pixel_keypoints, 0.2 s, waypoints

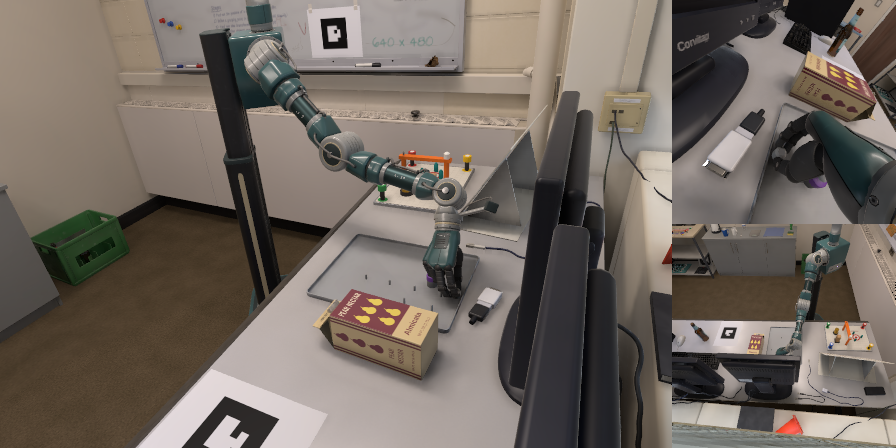R 279 152 1022, 29 89 34, -57 45 -69, 12, tips 15 34 124, 24 61 125, 6 60 125, -9 40 59, -21 39 54. Base. Camera 1420, -10 -87 -49

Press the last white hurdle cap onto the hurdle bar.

R607520495619584492616591500t501516495i499493497m500491496r500501498l500500499 B500500500
